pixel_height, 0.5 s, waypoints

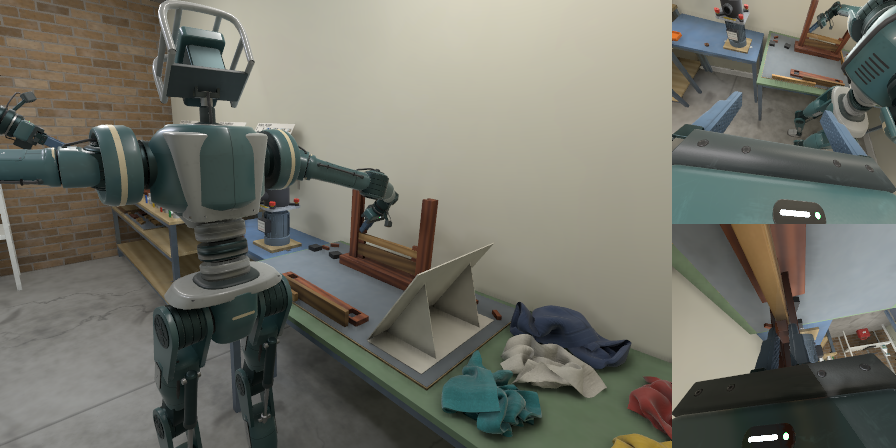R 140 432 1510, -41 80 43, -72 1 -69, 15. L -740 92 1014, 66 51 55, 63 1 -77, 110. Base. Camera 620, 1 26 96, 100 -3 0

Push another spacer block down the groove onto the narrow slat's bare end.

R363229183499502500515 L070150528 B500500500
